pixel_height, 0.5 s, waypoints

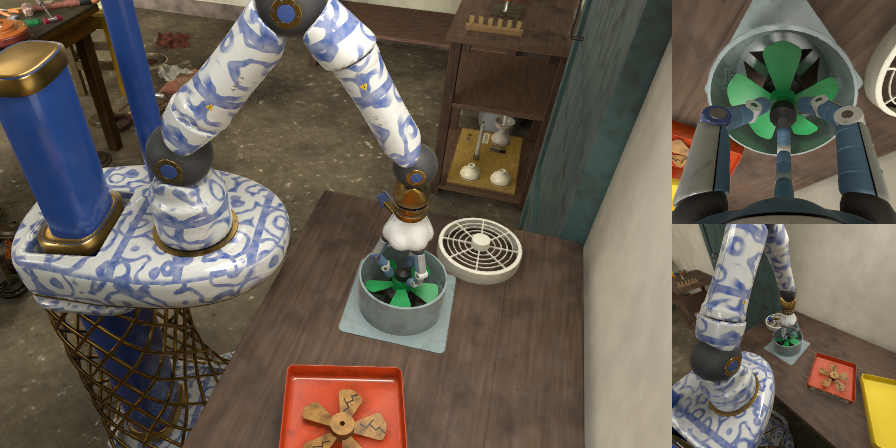R 135 786 747, 1 100 0, 100 -1 -5, 37, tips 0 -26 147, 23 13 146, -23 13 146. Base. Camera 879, 0 66 75, 100 0 0

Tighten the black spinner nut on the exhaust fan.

R403270094499373500499t500501499i500500500m501501500 B500500500
